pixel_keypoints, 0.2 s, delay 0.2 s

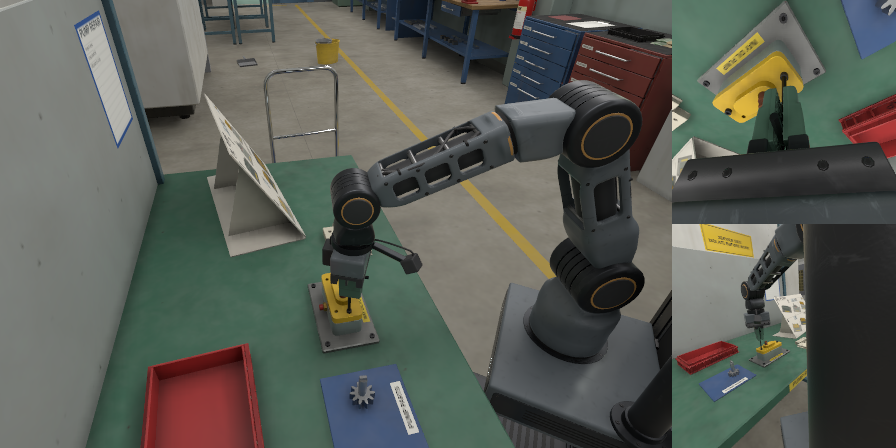R 27 113 712, -1 81 59, -22 58 -79, 4. Base. Camera 633, -1 -81 -59

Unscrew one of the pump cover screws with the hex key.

R516510496517585492512596500 B500500500
